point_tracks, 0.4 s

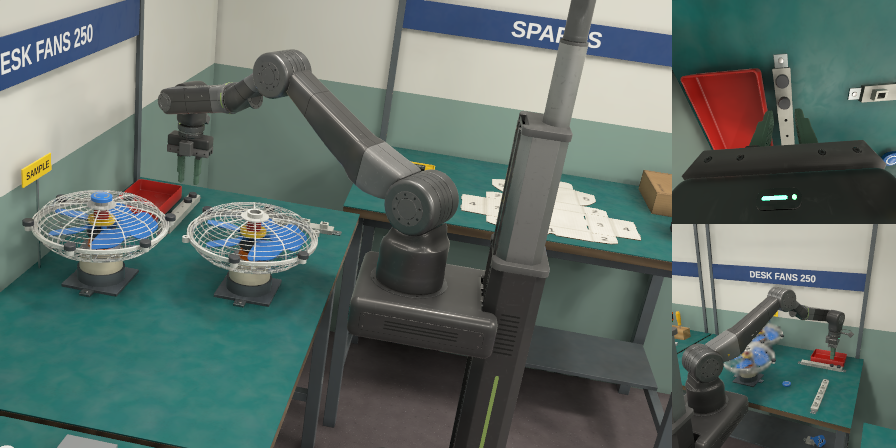R -391 -121 2184, -12 91 39, 98 17 -10, 30. Base. Camera 865, 12 -91 -39
0: (189.9, 134.4, 2.137)
1: (178.7, 176.0, 2.187)
2: (196.9, 179.1, 2.182)
base: (0.000, 0.000, 0.000)

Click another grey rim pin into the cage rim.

0: (189.8, 143.4, 2.146)
1: (178.6, 184.6, 2.196)
2: (196.8, 187.7, 2.191)
